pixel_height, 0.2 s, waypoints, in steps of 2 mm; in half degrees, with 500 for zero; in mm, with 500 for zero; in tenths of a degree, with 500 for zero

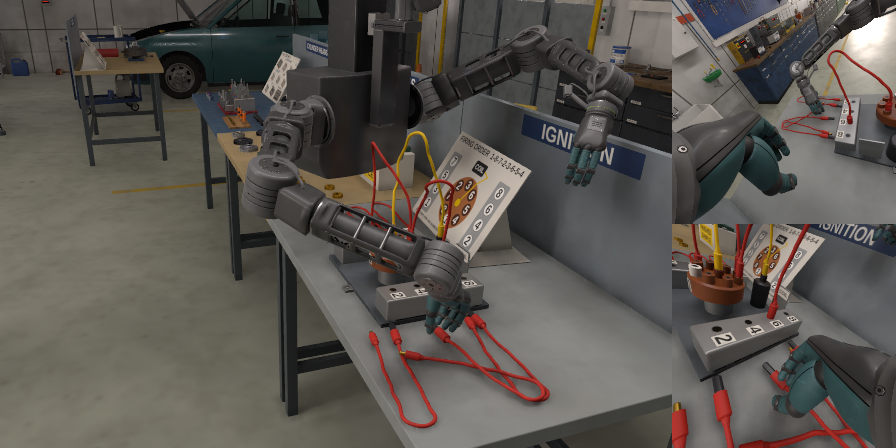R 218 646 1001, -16 98 13, 68 2 73, 23, tips 15 29 124, 21 66 125, 4 67 125, -12 68 121. L 533 389 1214, -12 99 6, 41 -1 91, 28, tips 15 -25 124, 21 -69 125, 4 -68 125, -13 -68 122. Base. Camera 1500, 1 39 92, 100 -2 0

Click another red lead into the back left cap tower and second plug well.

R431326428501481503502t500498501i500501501m500501501r500500500 Lt500500500i500500500m500499500r500500500 B500500500
